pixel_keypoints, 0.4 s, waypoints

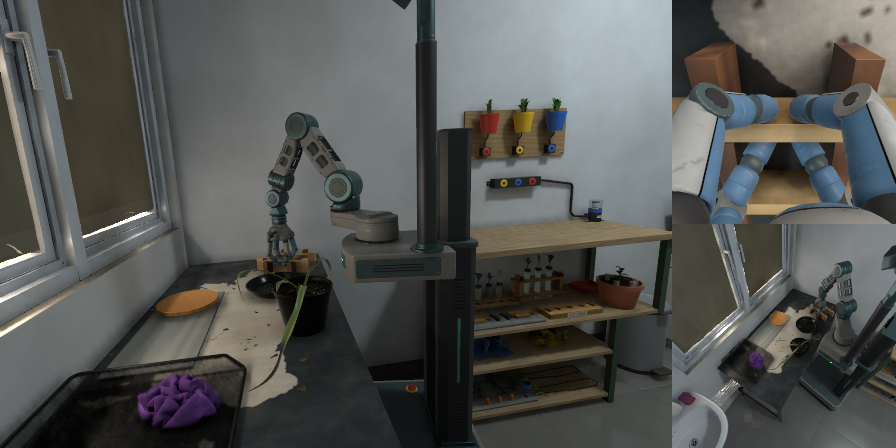R -217 153 1363, 5 98 19, -54 -13 83, 24, tips 0 -20 157, 20 0 157, 0 23 156, -23 0 157. Base. Camera 424, -5 -98 -18

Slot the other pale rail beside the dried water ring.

R444512500449557496443553504t500494500i505500500m500505500r495500500 B500500500
